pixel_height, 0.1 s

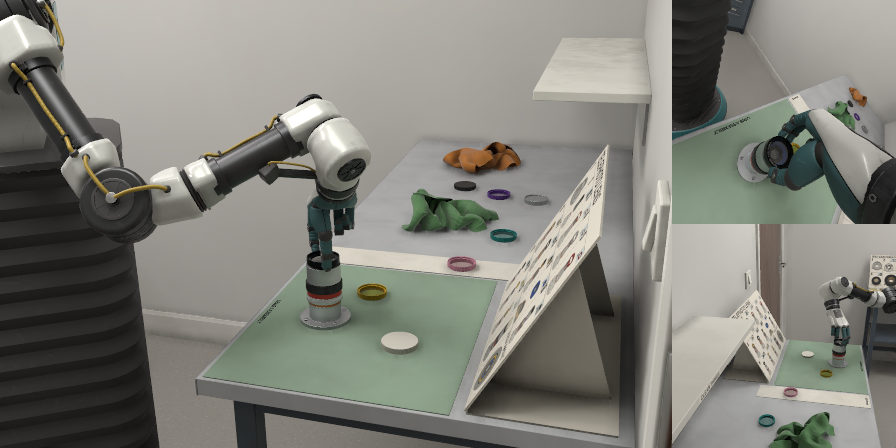R -36 491 1193, -1 100 -1, -16 0 99, 47, tips 15 15 124, 24 77 125, 6 77 125, -10 40 61, -21 40 55. Base. Camera 604, -1 34 94, 100 3 0

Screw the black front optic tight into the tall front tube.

R322254113500546499485t501514498i499493499m500493498r500500498l500500498 B500500500
